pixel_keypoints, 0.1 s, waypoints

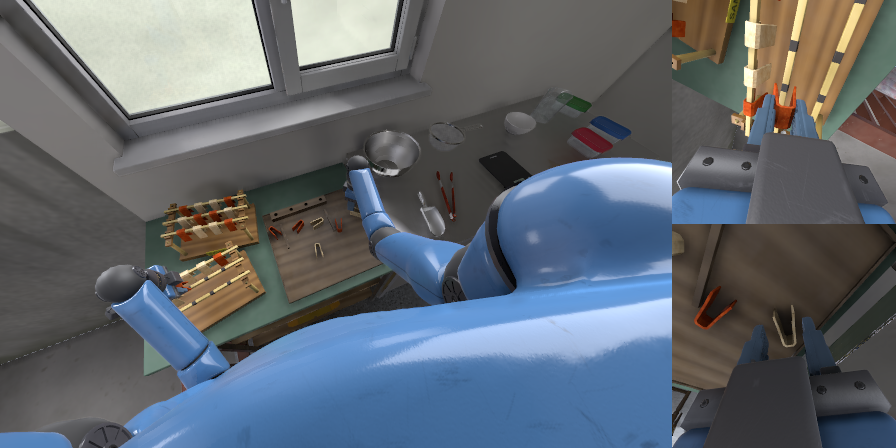R 75 -89 977, 0 50 87, 41 -79 46, 43. L -471 189 669, -15 31 94, 54 82 -18, 23. Base. Camera 877, 0 -50 -86

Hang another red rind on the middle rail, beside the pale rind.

R518442499513476499519460499 L318591502345600503341586500 B500500500
